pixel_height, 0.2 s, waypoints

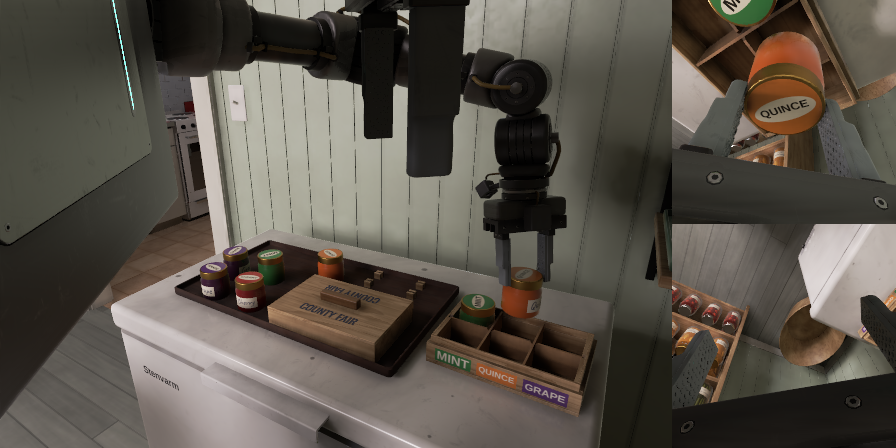R 36 41 269, 0 100 0, -11 0 99, 110. L 282 320 613, 3 98 -21, 99 0 16, 55. Camera 459, -1 34 94, 100 4 0

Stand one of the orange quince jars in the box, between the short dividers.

R397132418500500500500 L522283123500500500490
